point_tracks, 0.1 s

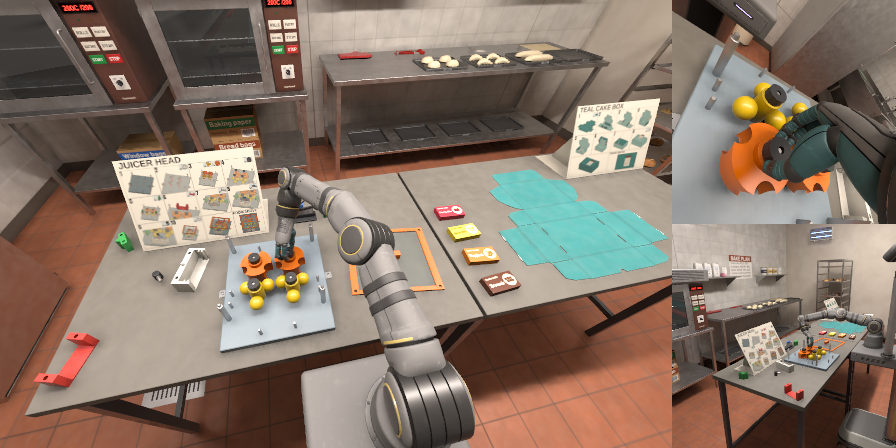R -141 83 769, 0 68 73, -33 69 -65, 27, tips 12 19 105, 18 59 105, 3 57 106. Base. Head -12 47. Camera 713, 0 -68 -73
0: (281.6, 223.5, 0.682)
1: (290.9, 245.2, 0.784)
2: (284.0, 257.1, 0.754)
3: (0.012, 0.019, 0.105)
4: (0.018, 0.059, 0.105)
5: (0.003, 0.057, 0.106)
base: (0.000, 0.000, 0.000)
head: (-0.202, 0.819)

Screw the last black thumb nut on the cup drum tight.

0: (281.6, 223.8, 0.682)
1: (289.9, 247.5, 0.779)
2: (285.5, 255.1, 0.760)
3: (0.013, 0.032, 0.102)
4: (0.018, 0.050, 0.103)
5: (0.004, 0.055, 0.104)
